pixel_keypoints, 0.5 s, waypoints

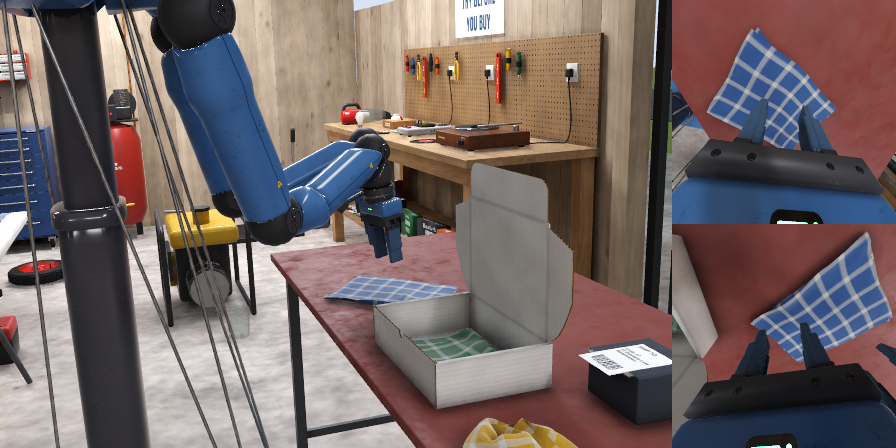R 112 64 1510, 18 95 27, -52 -14 84, 45. L 110 29 1662, 20 95 23, 98 -19 -5, 44. Base. Camera 527, -5 -97 -22

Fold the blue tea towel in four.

R535444530554526532527524517 L566426515583501503556500522 B500500500
